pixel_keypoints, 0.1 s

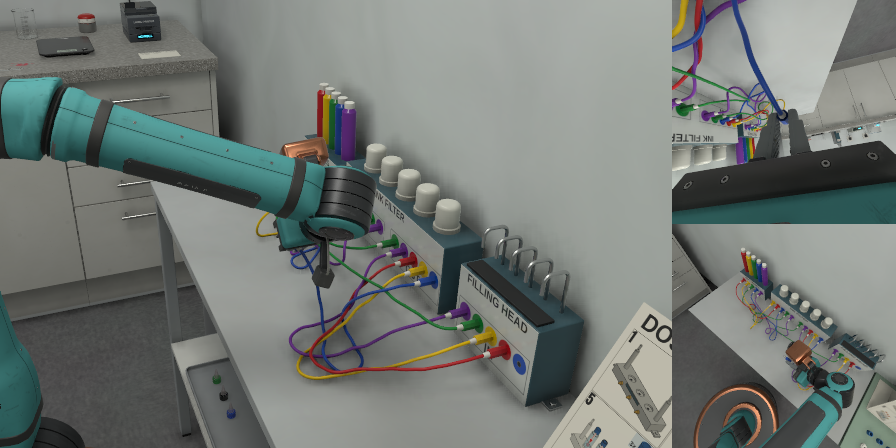R -62 30 1152, -32 26 91, -92 17 -36, 13. Camera 710, 2 -89 -46

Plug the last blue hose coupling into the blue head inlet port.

R492516465488542469475543476
